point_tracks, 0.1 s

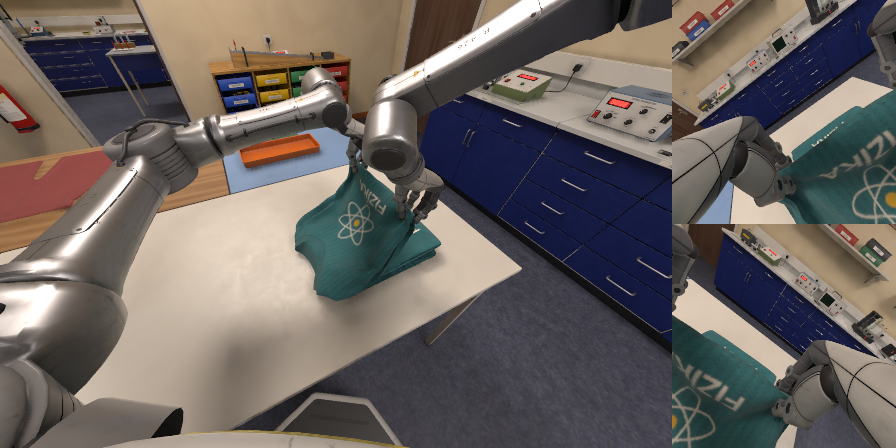R 168 -27 521, 0 70 72, 89 -32 31, 2, tips 16 35 135, 25 52 135, 6 55 136, -12 53 132. L 72 -164 651, 0 70 72, -90 32 -31, 3, tips 16 -34 135, 25 -52 135, 7 -55 137, -11 -52 132. Base. Head 6 46. Camera 1378, 0 -69 -72
0: (421.6, 165.8, 0.434)
1: (403.4, 212.7, 0.517)
2: (411.0, 209.8, 0.524)
3: (0.016, 0.035, 0.135)
4: (0.025, 0.052, 0.135)
5: (0.006, 0.055, 0.136)
6: (-0.012, 0.053, 0.132)
10: (363.6, 124.9, 0.565)
11: (356.3, 167.6, 0.648)
12: (363.2, 165.7, 0.655)
13: (0.016, -0.034, 0.135)
14: (0.025, -0.052, 0.135)
15: (0.007, -0.055, 0.137)
16: (-0.011, -0.052, 0.132)
base: (0.000, 0.000, 0.000)
head: (0.098, 0.801)

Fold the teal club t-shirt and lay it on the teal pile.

0: (426.3, 171.9, 0.453)
1: (408.4, 215.9, 0.537)
2: (414.9, 213.3, 0.543)
3: (0.023, 0.084, 0.110)
4: (0.017, 0.026, 0.121)
5: (0.005, 0.039, 0.127)
6: (-0.011, 0.051, 0.132)
10: (369.4, 131.0, 0.584)
11: (362.2, 171.5, 0.668)
12: (367.9, 169.8, 0.674)
13: (0.023, -0.084, 0.109)
14: (0.017, -0.027, 0.121)
15: (0.004, -0.037, 0.127)
16: (-0.011, -0.051, 0.132)
